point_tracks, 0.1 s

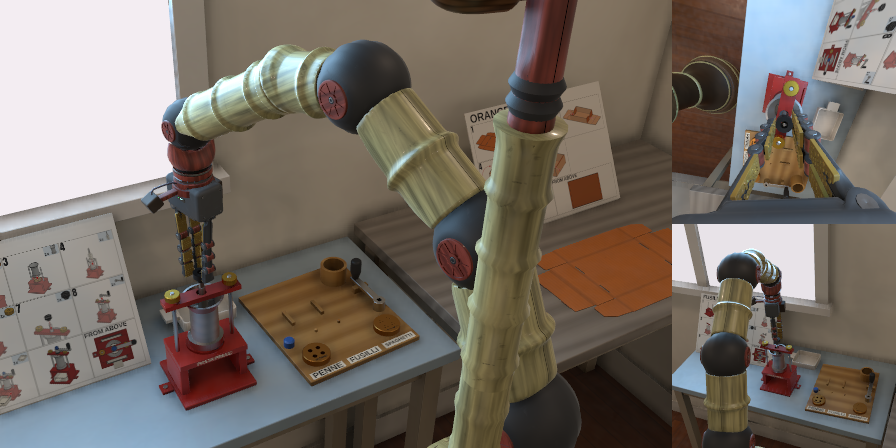R -237 75 1434, -3 83 55, -71 -41 58, 26. Camera 1118, 3 -83 -55
0: (194.9, 208.0, 1.368)
1: (207.5, 271.7, 1.421)
2: (191.5, 260.3, 1.448)

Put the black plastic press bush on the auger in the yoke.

0: (195.1, 210.6, 1.371)
1: (203.1, 270.9, 1.431)
2: (196.1, 265.9, 1.443)
